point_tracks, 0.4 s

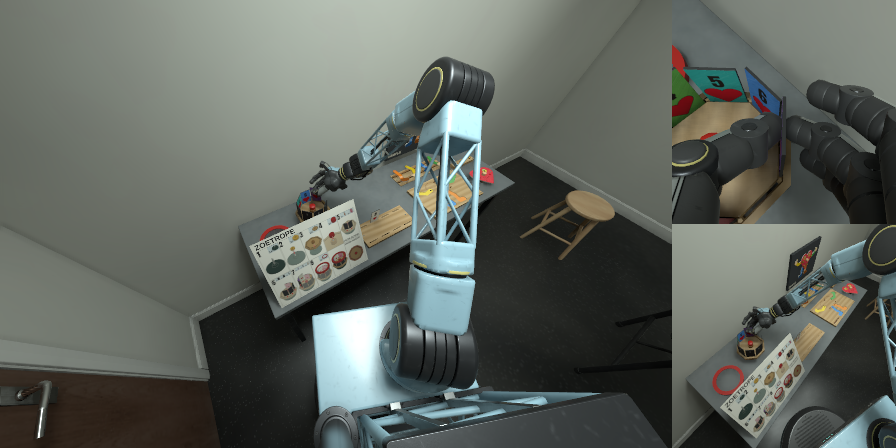R -99 -169 1083, -72 24 65, 27 -77 58, 0, tips 0 -12 176, 30 26 178, 0 9 177, -30 26 178. Camera 918, 0 -59 -81
0: (332.3, 178.7, 1.004)
1: (313.9, 189.4, 1.077)
2: (315.3, 186.6, 1.088)
3: (0.000, -0.012, 0.176)
4: (0.030, 0.026, 0.178)
5: (0.000, 0.009, 0.177)
6: (-0.030, 0.026, 0.178)

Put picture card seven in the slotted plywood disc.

0: (331.3, 177.9, 1.013)
1: (312.6, 189.6, 1.080)
2: (313.6, 186.7, 1.091)
3: (0.000, -0.001, 0.171)
5: (0.000, -0.007, 0.169)
